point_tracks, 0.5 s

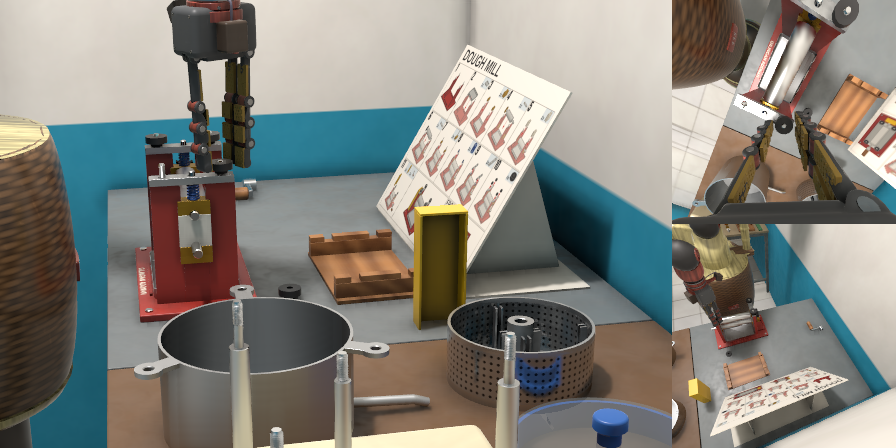R -142 -89 1353, 1 95 30, 76 -20 62, 35. Camera 523, -1 -95 -30
0: (214.7, 53.4, 1.317)
1: (200.7, 154.6, 1.336)
2: (237.5, 147.3, 1.370)

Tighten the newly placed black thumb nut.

0: (215.1, 53.4, 1.316)
1: (223.3, 156.0, 1.327)
2: (216.2, 145.8, 1.378)
